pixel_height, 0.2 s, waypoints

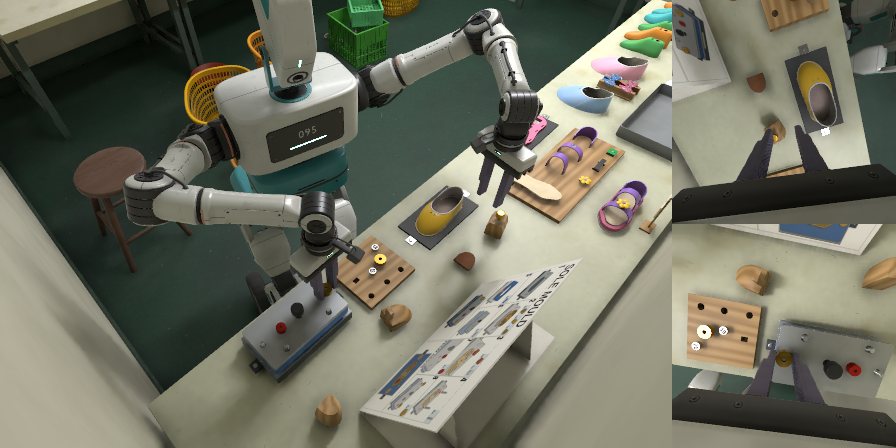R -55 874 529, 0 100 0, -70 0 -71, 29. L 344 821 747, 1 100 0, -56 0 83, 40. Base. Camera 954, -3 77 63, 100 4 0

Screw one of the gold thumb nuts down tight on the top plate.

R324287080500500500471 B500500500
